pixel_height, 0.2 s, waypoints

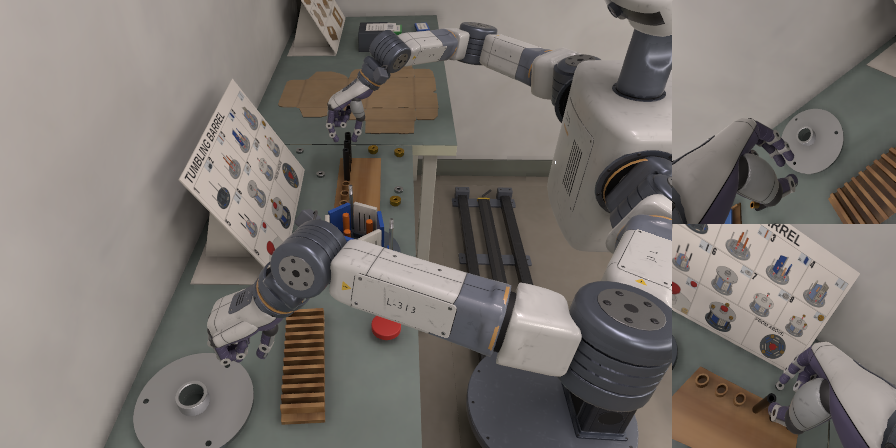R -11 635 1104, -2 99 -16, -100 0 9, 16, tips 15 25 124, 15 69 126, 7 43 74, -10 40 66, -21 39 59. L -152 596 454, 0 100 0, 100 0 -10, 17, tips 15 -31 124, 24 -62 125, 6 -63 125, -10 -40 66, -21 -39 60. Base. Camera 771, -3 63 77, 100 5 0

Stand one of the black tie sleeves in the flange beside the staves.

R344140124500500500499t500500500i500500500m500500500r500501500l500501499 L249349175500500500499t500500500i500500500m500501500r500500500l500500499 B500500500
